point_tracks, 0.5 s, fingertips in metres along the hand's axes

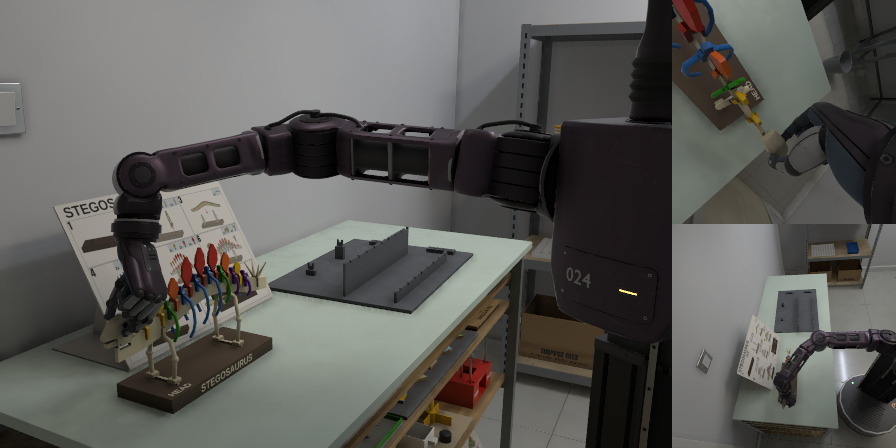R -299 135 889, -60 79 12, 76 61 -24, 12, tips 12 22 104, 12 56 105, 5 38 53, -8 36 47, -19 35 43. Base. Camera 474, 0 -98 -22
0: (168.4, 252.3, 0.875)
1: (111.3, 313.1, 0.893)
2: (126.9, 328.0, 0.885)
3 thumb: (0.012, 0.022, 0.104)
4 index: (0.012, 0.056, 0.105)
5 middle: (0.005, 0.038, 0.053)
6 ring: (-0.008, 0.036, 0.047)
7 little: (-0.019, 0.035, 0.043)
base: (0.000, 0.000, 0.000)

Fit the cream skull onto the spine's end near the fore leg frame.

0: (169.1, 259.9, 0.878)
1: (115.0, 323.0, 0.894)
2: (124.8, 332.3, 0.890)
3 thumb: (0.013, 0.031, 0.102)
4 index: (0.013, 0.048, 0.103)
6 ring: (-0.008, 0.036, 0.048)
7 little: (-0.018, 0.035, 0.044)
